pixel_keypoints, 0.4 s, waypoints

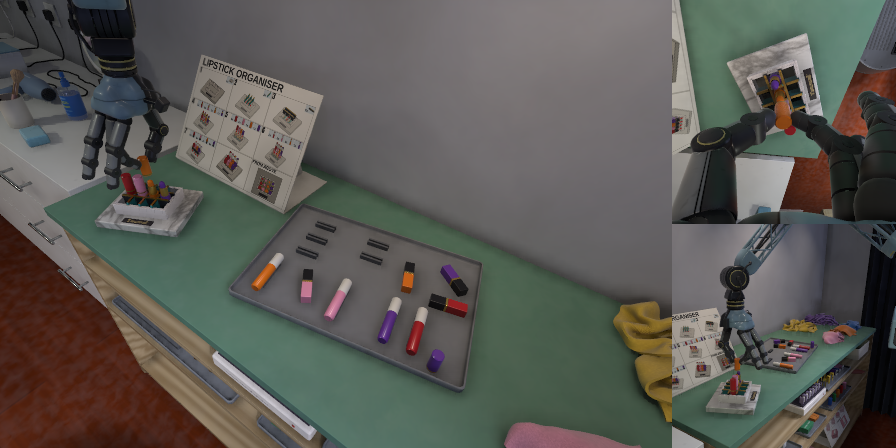R -422 -145 777, -11 78 61, -45 51 -73, 14, tips 0 -21 175, 30 95 177, 0 17 177, -30 101 174. Camera 581, 8 -76 -65

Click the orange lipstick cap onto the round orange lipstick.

R296329518313407509306411523t500524489i500501499m500463480r500500500
